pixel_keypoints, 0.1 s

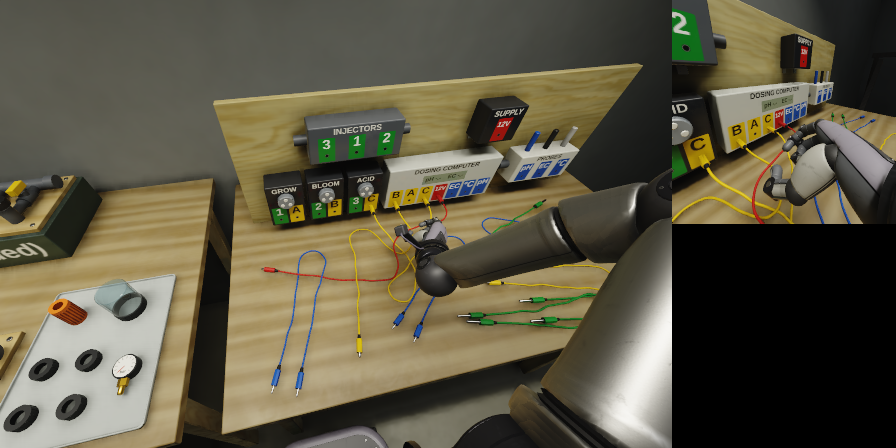R 186 12 645, -34 -10 94, 83 -51 25, 12, tips 14 22 91, 14 57 92, 6 37 62, -9 34 55. Base. Head -12 48. Camera 602, 0 -67 -74

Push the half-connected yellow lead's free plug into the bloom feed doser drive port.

R615524505564520478572502486t500500500i500501500m500500499r500500500 B500500500
